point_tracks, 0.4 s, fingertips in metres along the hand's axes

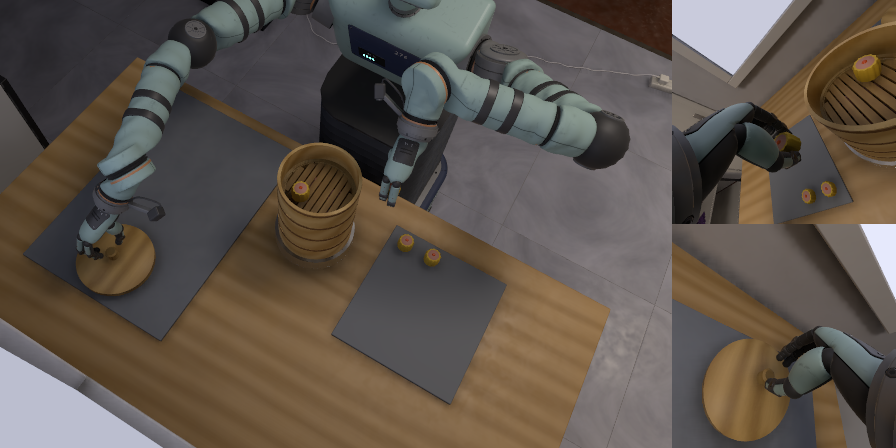R -428 43 1093, -6 44 89, -79 53 -32, 28, tips 12 19 104, 18 60 106, 4 59 105. L 94 -62 1014, -7 44 89, 30 -85 44, 21, tips 12 -23 104, 17 -57 105, 3 -57 105. Base. Camera 1916, 7 -44 -89
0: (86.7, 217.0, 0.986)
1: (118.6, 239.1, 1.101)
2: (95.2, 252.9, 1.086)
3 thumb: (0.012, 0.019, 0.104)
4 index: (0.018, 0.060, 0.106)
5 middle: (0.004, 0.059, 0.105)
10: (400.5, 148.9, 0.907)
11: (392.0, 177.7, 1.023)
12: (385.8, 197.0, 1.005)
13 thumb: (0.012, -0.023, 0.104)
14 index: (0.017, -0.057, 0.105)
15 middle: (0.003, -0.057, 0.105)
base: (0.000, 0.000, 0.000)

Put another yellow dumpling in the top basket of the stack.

0: (86.4, 216.6, 0.986)
1: (118.5, 238.7, 1.101)
2: (95.0, 252.7, 1.086)
5 middle: (0.004, 0.060, 0.105)
10: (353.2, 119.9, 0.887)
11: (347.7, 155.9, 1.000)
12: (345.1, 168.6, 0.989)
13 thumb: (0.013, -0.033, 0.102)
14 index: (0.017, -0.049, 0.103)
15 middle: (0.003, -0.055, 0.104)
